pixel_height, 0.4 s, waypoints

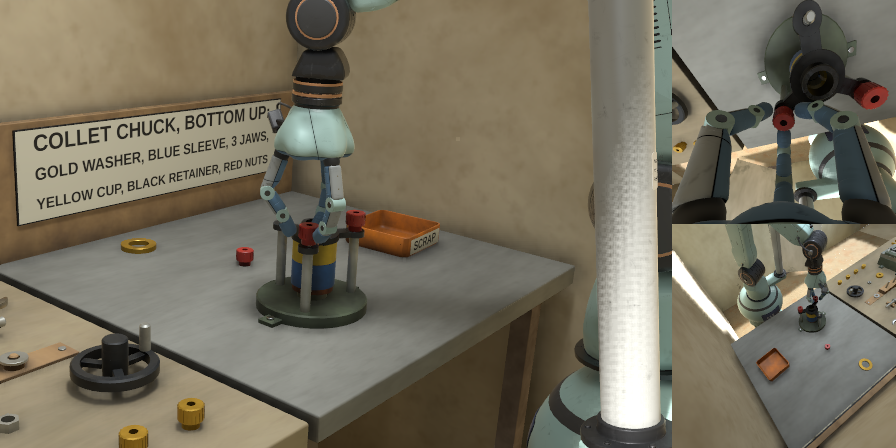R -14 306 998, 0 100 -1, 100 0 8, 30, tips 0 -23 147, 20 11 147, -20 11 147. Base. Camera 434, 2 29 96, 100 -6 0

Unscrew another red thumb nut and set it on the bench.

R309225128500491500490t500505500i496498500m505498500
